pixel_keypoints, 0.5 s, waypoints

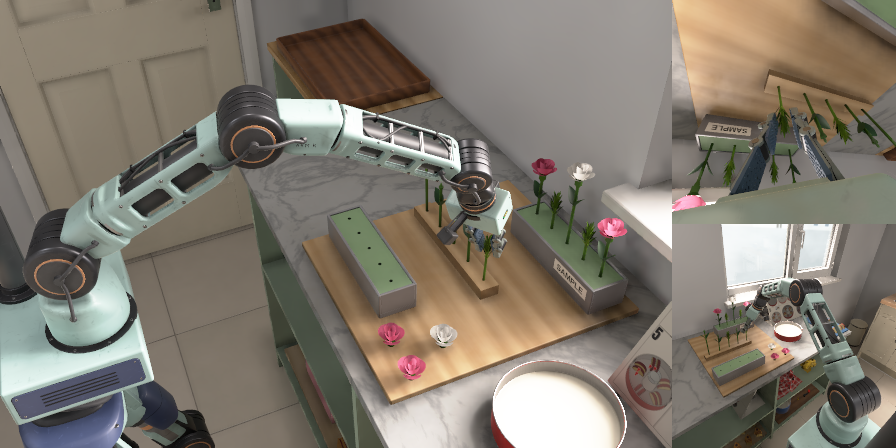R 289 39 1365, 29 46 84, -83 -32 46, 24. Base. Camera 1042, -6 -77 -64

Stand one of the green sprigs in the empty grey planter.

R621445476639499479621488477 B500500500
